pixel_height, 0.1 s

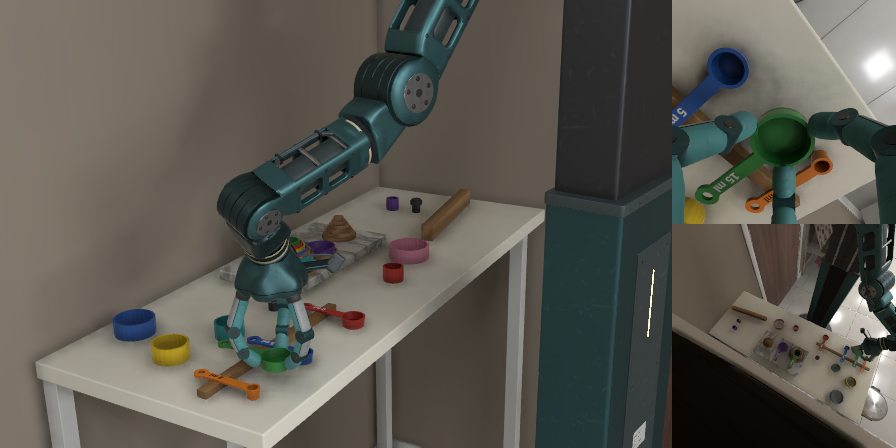R -99 549 1107, 0 100 0, -20 0 -98, 43, tips 0 -31 152, 25 15 151, -25 14 152. Base. Camera 590, -1 31 95, 100 3 0

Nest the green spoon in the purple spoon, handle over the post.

R274328074497497504485t500508498i490494497m509494497
